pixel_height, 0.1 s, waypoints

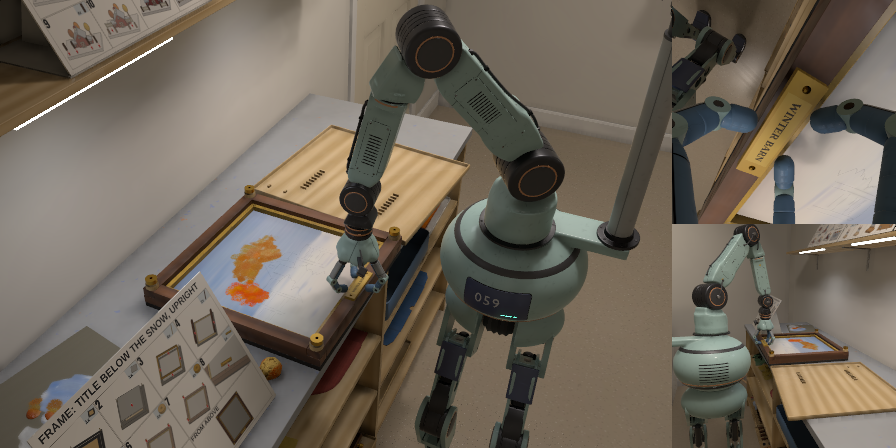R 57 1059 1228, -1 100 0, -90 -1 44, 46, tips 0 -31 133, 27 16 132, -27 15 133. Base. Camera 1110, 1 59 81, 100 -1 0

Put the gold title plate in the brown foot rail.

R355284053500500500501t500500500i500501499m500500499 B500500500
